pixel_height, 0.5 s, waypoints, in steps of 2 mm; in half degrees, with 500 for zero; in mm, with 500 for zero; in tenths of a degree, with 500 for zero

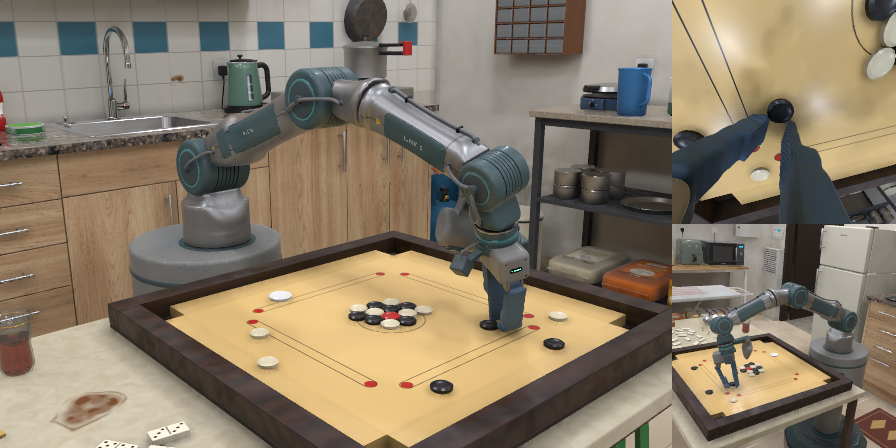R 257 431 1046, 15 95 28, -25 -24 94, 21. Base. Camera 1214, 0 26 97, 100 2 0

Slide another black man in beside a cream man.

R453320391499539509500 B500500500
